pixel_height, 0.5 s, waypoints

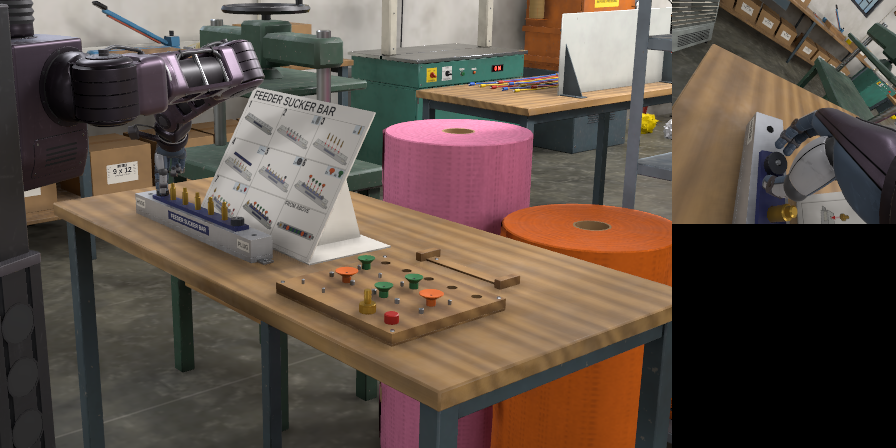R -365 481 1997, -8 100 -2, -20 0 98, 32, tips 13 17 104, 20 61 105, 5 62 105, -8 34 55, -18 33 49. Base. Camera 550, 0 27 96, 100 0 0

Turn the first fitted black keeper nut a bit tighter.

R162188066500500500492t500504500i500495500m500495500r500500500l501500499 B500500500
